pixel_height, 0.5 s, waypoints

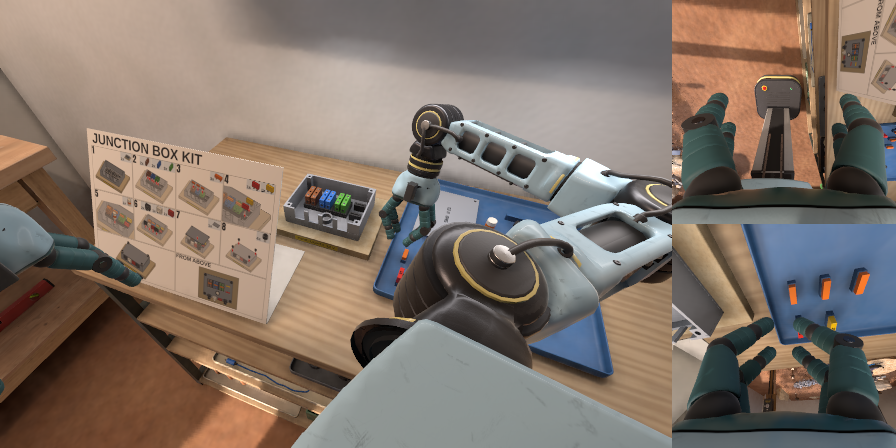R 137 450 420, -17 95 -26, 84 -1 -55, 19, tips 19 -18 131, 19 17 131, -19 17 131, -19 -17 131. L -280 278 145, 0 100 0, 51 0 86, 112, tips 19 66 131, 19 -66 131, -19 -66 131, -19 66 131. Base. Head -59 45. Camera 544, 0 71 70, 100 0 0

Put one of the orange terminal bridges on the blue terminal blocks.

R403255032497481503501t500500500i500500500m500500500r500500500 L057315266 B500500500
